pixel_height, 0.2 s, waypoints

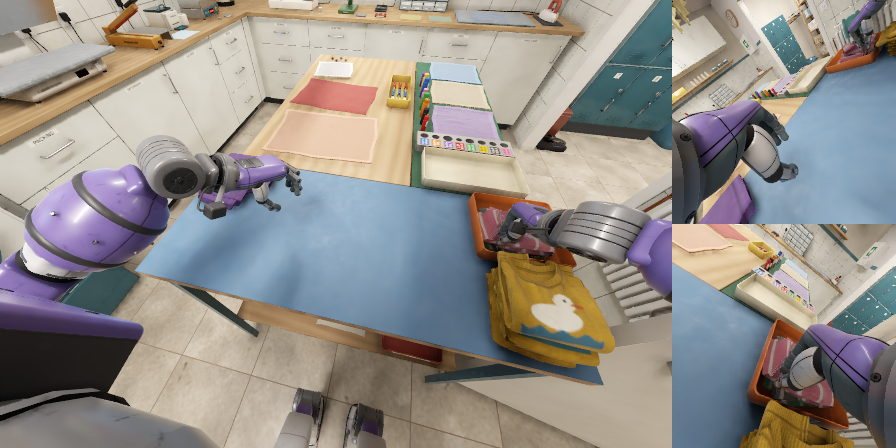R 388 440 290, 2 100 6, 35 -7 93, 0, tips 13 37 126, 17 52 126, 3 50 127, -13 47 122. L -112 368 346, 19 97 18, -71 26 -66, 40, tips 15 -19 124, 21 -74 125, 4 -74 125, -13 -75 122. Base. Camera 501, 0 80 60, 100 0 0

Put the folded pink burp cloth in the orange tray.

R502235062501500500501t505529489i503484494m502490495r500500500 L285197133500500500501t500500500i500500500m500500500r500500500 B500500500
